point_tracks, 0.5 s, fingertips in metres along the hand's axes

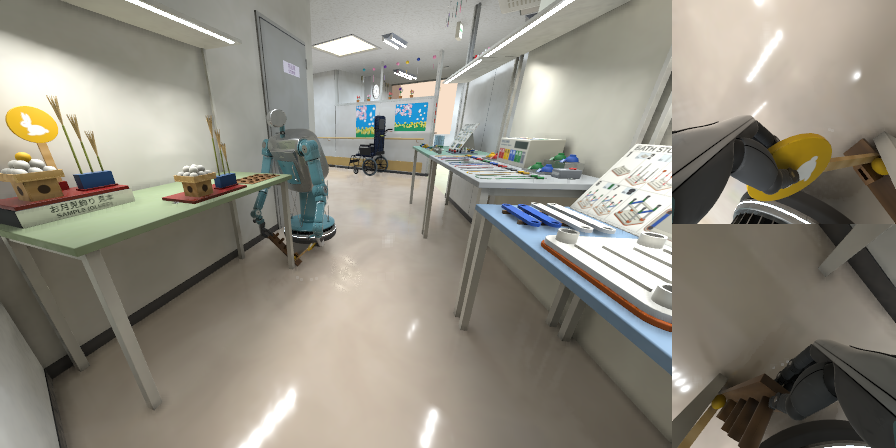R -531 104 1992, 84 54 -7, -42 73 54, 7, tips 14 33 124, 22 53 126, 4 55 126. L -163 150 1836, -54 23 81, -69 -67 -27, 4, tips 15 -34 124, 21 -53 126, 4 -54 125. Base. Camera 1036, -1 -93 -37
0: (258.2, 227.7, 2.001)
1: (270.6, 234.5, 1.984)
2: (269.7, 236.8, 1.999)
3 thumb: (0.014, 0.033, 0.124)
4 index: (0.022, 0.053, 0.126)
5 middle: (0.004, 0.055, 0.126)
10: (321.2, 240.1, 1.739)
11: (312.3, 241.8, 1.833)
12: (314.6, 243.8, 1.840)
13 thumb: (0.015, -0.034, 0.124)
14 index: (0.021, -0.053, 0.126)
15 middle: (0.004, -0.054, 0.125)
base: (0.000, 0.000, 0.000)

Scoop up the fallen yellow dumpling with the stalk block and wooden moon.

0: (258.8, 227.6, 1.998)
1: (271.2, 234.7, 1.984)
2: (270.5, 236.4, 1.995)
3 thumb: (0.018, 0.068, 0.107)
4 index: (0.020, 0.033, 0.116)
5 middle: (0.005, 0.045, 0.120)
10: (321.5, 239.6, 1.736)
11: (312.7, 241.4, 1.831)
12: (314.6, 243.1, 1.837)
13 thumb: (0.015, -0.050, 0.119)
14 index: (0.020, -0.043, 0.122)
15 middle: (0.004, -0.049, 0.123)
